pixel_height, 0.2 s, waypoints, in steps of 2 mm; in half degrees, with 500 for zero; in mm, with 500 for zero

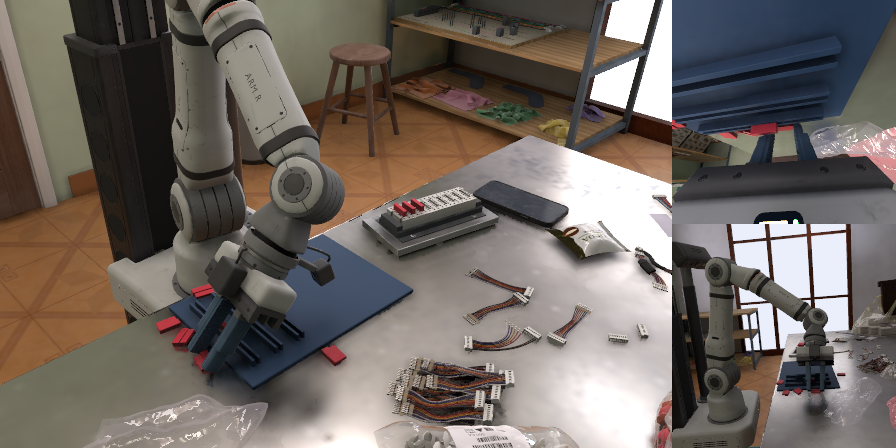R -146 505 531, -52 76 -37, 58 0 -81, 27. Camera 1271, 1 52 85, 100 -1 0

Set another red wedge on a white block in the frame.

R205343389500500500473
